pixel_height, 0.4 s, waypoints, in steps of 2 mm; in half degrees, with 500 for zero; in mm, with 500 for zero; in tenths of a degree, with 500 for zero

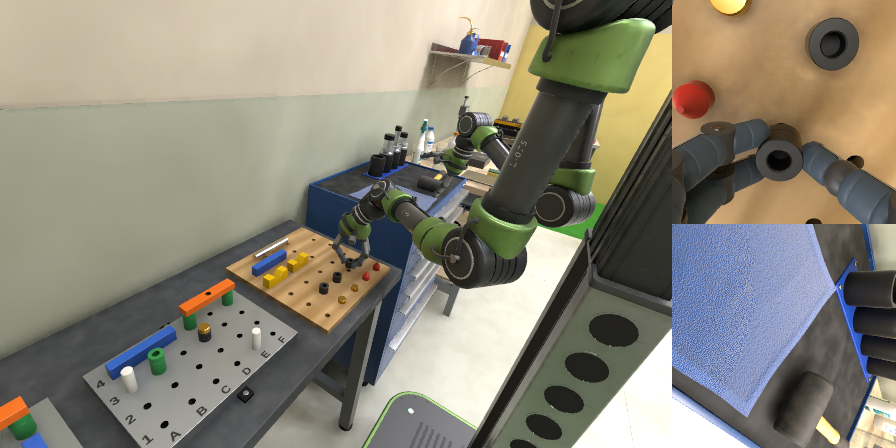R 384 345 1098, -33 67 67, -29 -74 60, 126, tips 0 -75 146, 12 74 147, -12 74 147. L 102 538 790, 0 100 0, -97 0 25, 16, tips 0 17 144, 12 -17 146, -12 -16 146. Base. Camera 1439, 5 47 88, 99 -11 0

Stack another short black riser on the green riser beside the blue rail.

R430174547t500500500i500500500m500500500 L344245483500492500485t500491496i500507498m500508497 B500500500
